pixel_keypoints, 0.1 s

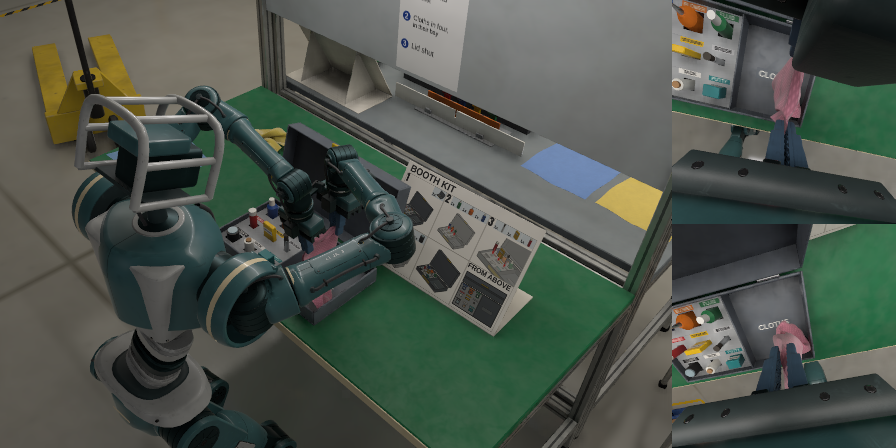R 1 11 1657, -6 78 62, 69 48 -54, 10. L -70 56 1604, 10 67 73, 71 47 -53, 3. Base. Camera 2094, 1 -76 -65

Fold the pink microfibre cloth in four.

R498451510492504508498510511 L461485511472539509463530511 B500500500
